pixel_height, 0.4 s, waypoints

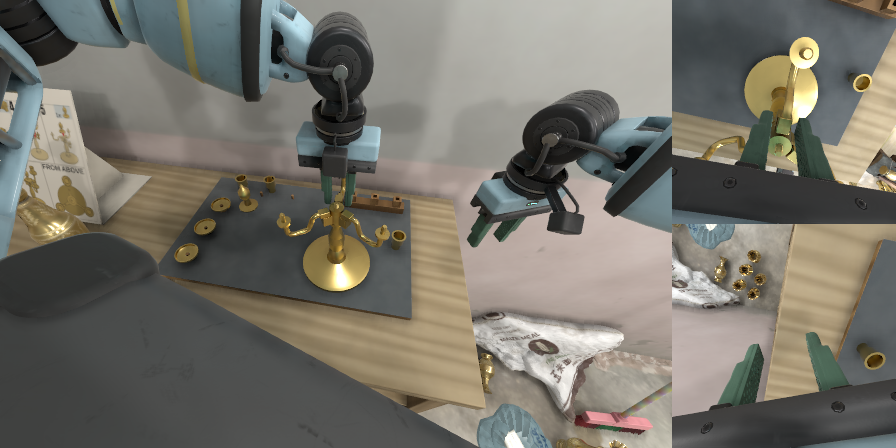R 273 364 279, 0 100 -1, -97 0 -23, 45. L 4 303 318, 0 100 0, 99 0 -16, 24. Base. Head 26 50. Camera 491, 0 76 65, 100 0 0

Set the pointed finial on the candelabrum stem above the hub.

L337193194500500500499 B500500500
